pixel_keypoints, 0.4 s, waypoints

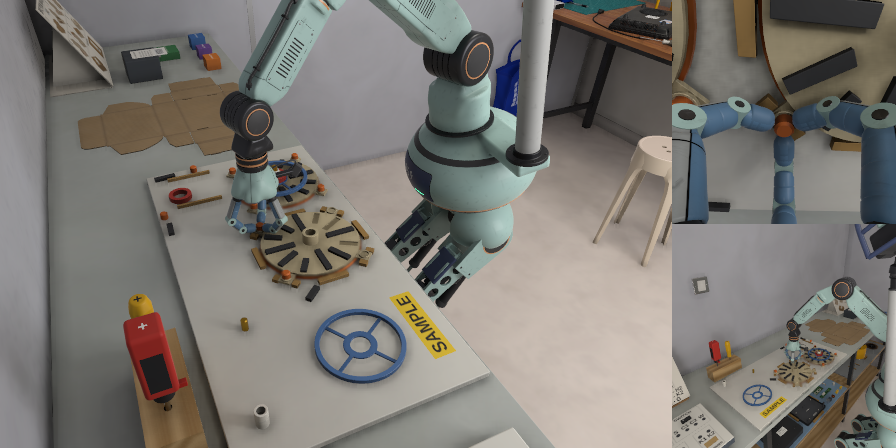R -156 10 1080, 1 81 59, -2 59 -81, 18, tips 0 -17 130, 15 8 130, -14 8 131. Base. Camera 678, 0 -80 -60

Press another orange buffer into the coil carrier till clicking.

R418427496425492499421512492t500496502i504503502m496502502 B500500500
